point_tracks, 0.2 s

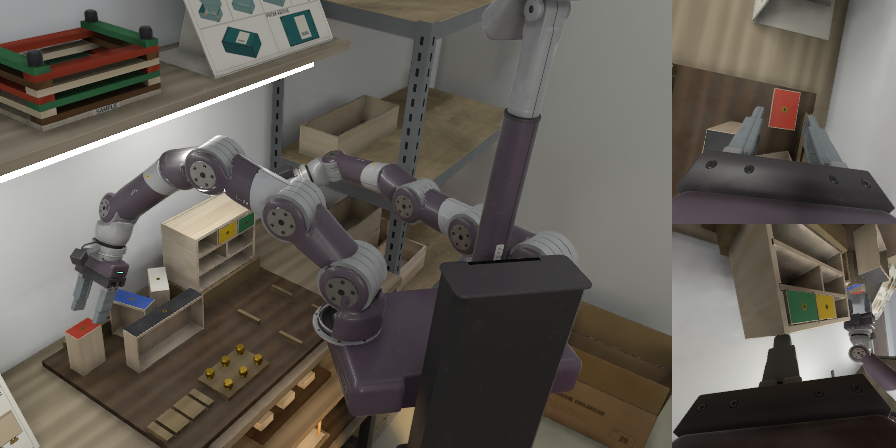R -208 -64 1653, -93 36 -1, 21 52 -83, 0. L -509 179 1366, -33 93 16, -83 -37 41, 53. Base. Camera 1042, 8 -86 -51
0: (296.5, 180.0, 1.655)
1: (251.2, 195.5, 1.661)
2: (252.1, 199.3, 1.645)
10: (104.5, 256.2, 1.346)
11: (76.4, 302.2, 1.381)
12: (100.7, 317.4, 1.351)
base: (0.000, 0.000, 0.000)

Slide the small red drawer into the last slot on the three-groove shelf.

0: (296.1, 182.1, 1.657)
1: (251.2, 198.2, 1.664)
2: (252.1, 202.1, 1.647)
10: (102.3, 257.8, 1.358)
11: (72.8, 305.4, 1.383)
12: (97.0, 319.2, 1.351)
